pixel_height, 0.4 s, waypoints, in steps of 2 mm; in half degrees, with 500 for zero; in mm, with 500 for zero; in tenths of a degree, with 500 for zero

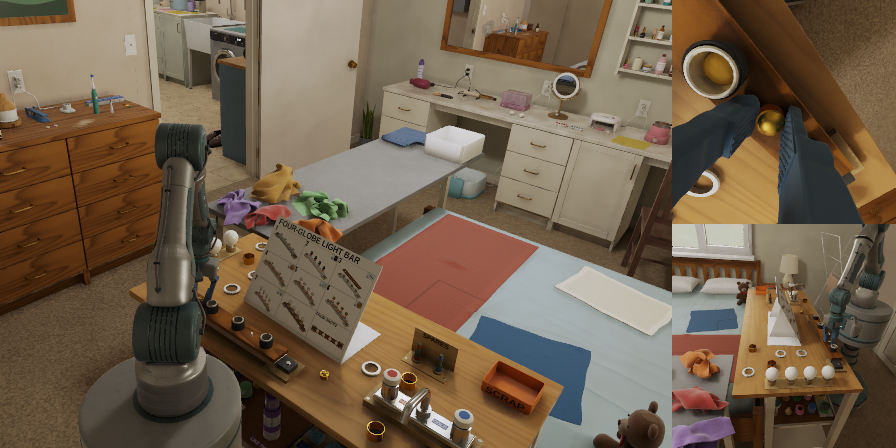R -357 1003 1365, -10 100 1, -99 -10 6, 24. Base. Camera 1863, 3 46 89, 100 -7 0

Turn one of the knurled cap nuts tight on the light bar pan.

R197296429500610501490 B500500500
